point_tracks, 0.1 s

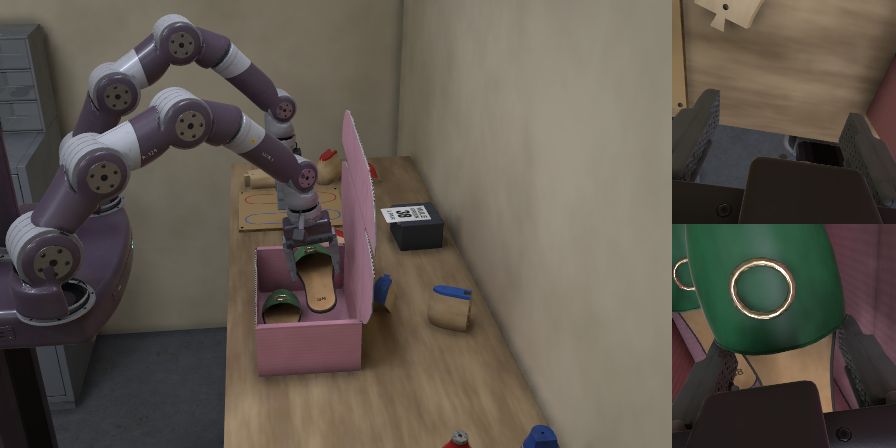R -43 95 1547, 14 86 48, 98 -18 2, 79. L -127 -69 1774, 0 88 47, 12 47 -88, 94. Base. Camera 949, 0 -88 -47
0: (304.8, 218.4, 1.489)
1: (290.8, 272.7, 1.546)
2: (337.6, 264.2, 1.548)
10: (280.1, 147.4, 1.718)
11: (283.0, 204.8, 1.724)
12: (280.4, 184.2, 1.824)
base: (0.000, 0.000, 0.000)

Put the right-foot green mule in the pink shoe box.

0: (306.5, 233.5, 1.504)
1: (296.4, 286.2, 1.562)
2: (337.9, 277.8, 1.563)
10: (280.1, 147.4, 1.717)
11: (282.9, 204.8, 1.724)
12: (280.4, 184.2, 1.823)
